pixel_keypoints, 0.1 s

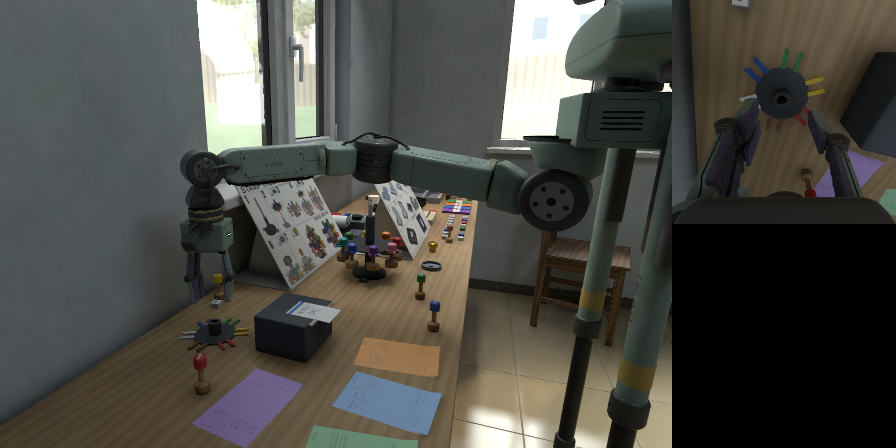R -246 135 824, 1 97 26, 99 3 -12, 52. Base. Camera 436, 0 -97 -25

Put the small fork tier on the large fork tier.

R372526506360609505393612504 B500500500
